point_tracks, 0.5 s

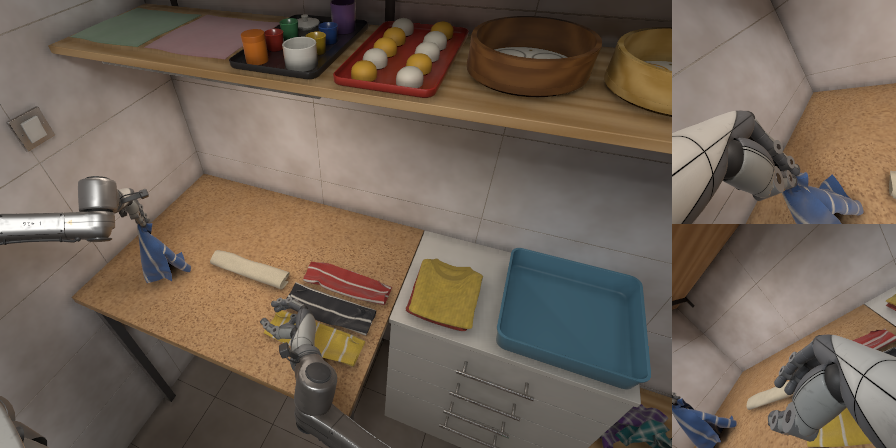R -151 213 968, -80 -10 59, 52 -61 60, 29, tips 15 28 134, 26 73 136, 7 73 135, -11 43 71. L -547 -9 1154, 11 66 75, 41 66 -63, 0, tips 17 -44 134, 28 -52 135, 7 -59 133, -11 -47 60. Base. Camera 1806, -5 -72 -69
0: (309.9, 326.1, 0.897)
1: (264.5, 321.2, 0.953)
2: (277.4, 305.6, 0.983)
3: (0.015, 0.028, 0.134)
4: (0.026, 0.073, 0.136)
5: (0.007, 0.073, 0.135)
6: (-0.011, 0.043, 0.071)
10: (119.1, 189.3, 1.064)
11: (140.8, 222.2, 1.148)
12: (140.0, 217.6, 1.160)
13: (0.017, -0.044, 0.134)
14: (0.028, -0.052, 0.135)
15: (0.007, -0.059, 0.133)
16: (-0.011, -0.047, 0.060)
base: (0.000, 0.000, 0.000)

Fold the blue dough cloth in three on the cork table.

0: (309.9, 326.1, 0.897)
1: (264.5, 321.2, 0.953)
2: (277.5, 305.6, 0.983)
3: (0.014, 0.027, 0.135)
6: (-0.011, 0.044, 0.071)
10: (119.1, 189.2, 1.065)
11: (140.8, 222.2, 1.148)
12: (140.0, 217.6, 1.161)
13: (0.019, -0.062, 0.128)
14: (0.023, -0.043, 0.131)
15: (0.006, -0.056, 0.132)
